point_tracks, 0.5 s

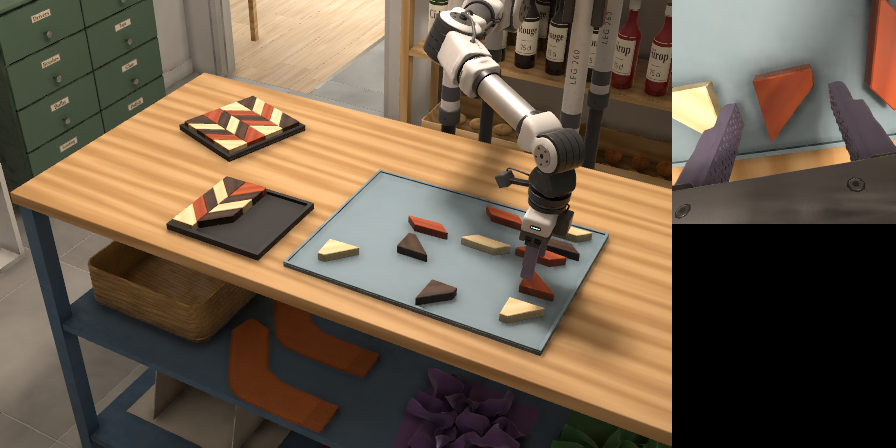R 345 64 1562, -5 80 60, 45 -51 73, 64. Base. Camera 1009, -2 -82 -56
0: (545.9, 203.3, 1.490)
1: (525.6, 272.8, 1.531)
2: (539.7, 246.6, 1.592)
base: (0.000, 0.000, 0.000)

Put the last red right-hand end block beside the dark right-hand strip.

0: (541.5, 213.0, 1.505)
1: (521.6, 281.6, 1.546)
2: (535.7, 255.3, 1.607)
